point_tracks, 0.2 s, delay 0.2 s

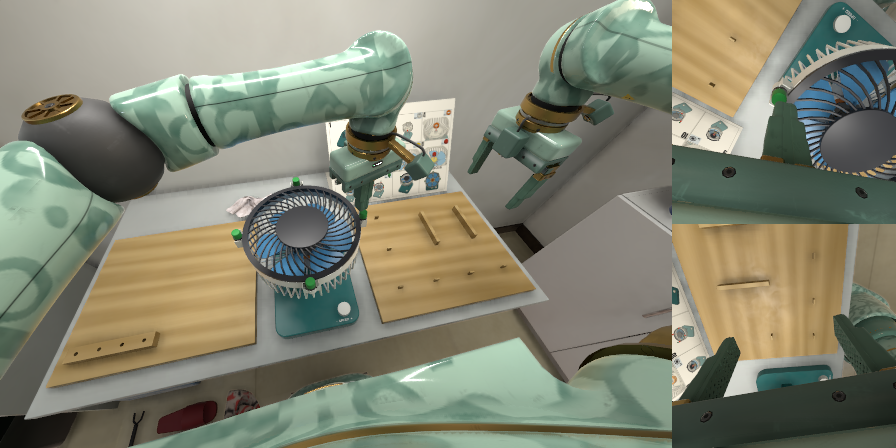R 301 -77 429, 0 61 79, 33 75 -58, 92. L 49 -40 426, 0 60 80, -85 42 -32, 0. Base. Camera 1365, 0 -61 -79
0: (537.2, 122.1, 0.334)
1: (472.5, 165.3, 0.461)
2: (515.9, 203.2, 0.396)
10: (367.7, 146.7, 0.331)
11: (356.2, 204.0, 0.423)
12: (364.8, 199.9, 0.429)
base: (0.000, 0.000, 0.000)

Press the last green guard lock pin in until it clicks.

0: (537.4, 122.2, 0.333)
1: (472.5, 165.4, 0.460)
2: (516.0, 203.3, 0.396)
10: (306.2, 134.8, 0.289)
11: (296.7, 206.5, 0.374)
12: (329.3, 192.4, 0.394)
